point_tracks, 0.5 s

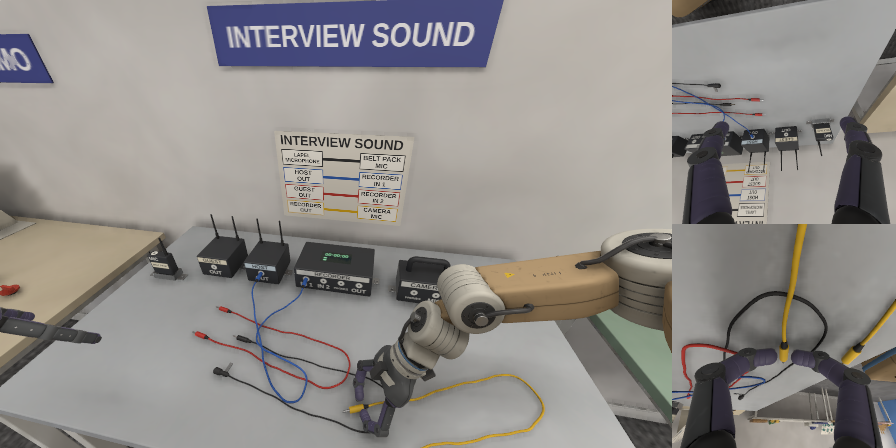R 44 346 486, -47 79 40, 19 53 -83, 14, tips 0 -15 131, 0 15 131. L -452 166 415, 13 48 87, -96 -14 22, 126, tips 0 75 146, 0 -74 147. Base. Head -5 32. Camera 560, 0 -85 -53
0: (393.9, 370.6, 0.439)
1: (356.1, 396.7, 0.500)
2: (360.8, 416.7, 0.472)
3: (0.000, -0.015, 0.131)
4: (0.000, 0.015, 0.131)
10: (-53.1, 312.9, 0.311)
11: (22.7, 315.9, 0.431)
12: (88.1, 336.8, 0.399)
13: (0.000, 0.075, 0.146)
14: (0.000, -0.074, 0.147)
base: (0.000, 0.000, 0.000)
head: (-0.087, 0.558)

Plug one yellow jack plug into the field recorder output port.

0: (392.6, 375.0, 0.444)
1: (356.2, 404.0, 0.500)
2: (358.9, 415.8, 0.483)
3: (0.000, -0.007, 0.126)
4: (0.000, 0.002, 0.125)
10: (-53.7, 313.0, 0.310)
11: (22.4, 316.1, 0.431)
12: (87.9, 337.0, 0.398)
